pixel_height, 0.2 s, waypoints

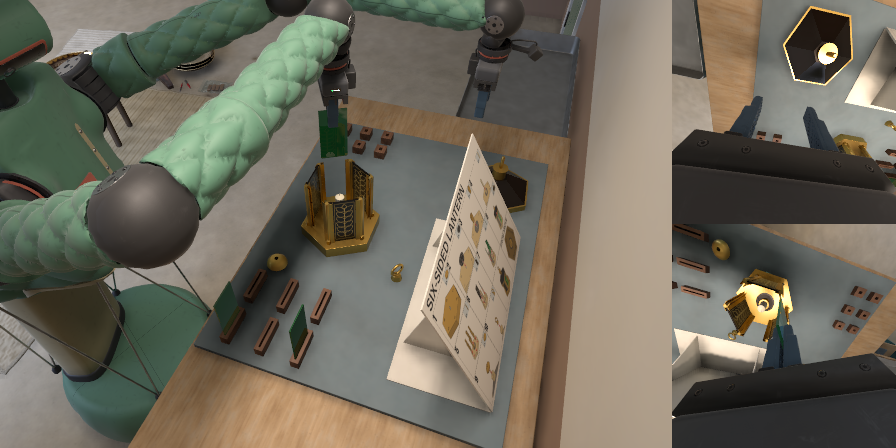R -29 638 842, -1 100 0, -16 0 99, 2. L 311 709 979, 0 100 0, -36 0 -93, 58. Base. Camera 918, -3 75 66, 100 3 0

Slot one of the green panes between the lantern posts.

R332124266500500499498 L481103209 B500500500
